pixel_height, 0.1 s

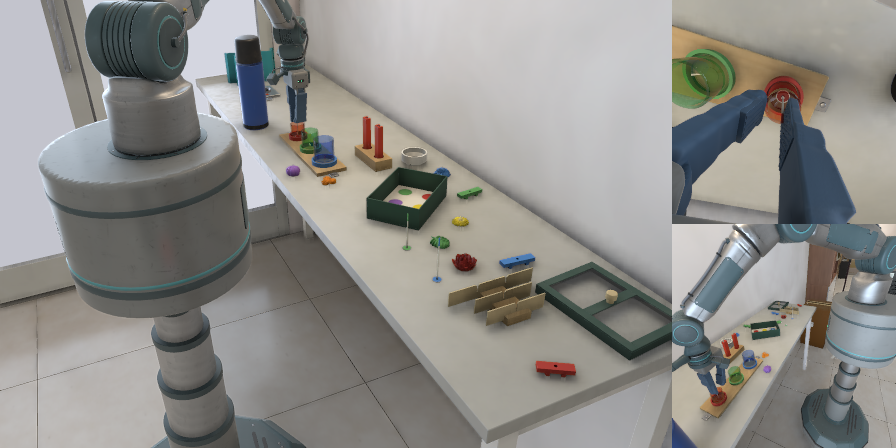R -138 611 1659, 0 100 0, -41 0 91, 20. Base. Camera 685, -2 51 86, 100 4 0

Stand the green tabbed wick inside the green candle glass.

R295116076500500500500 B500500500
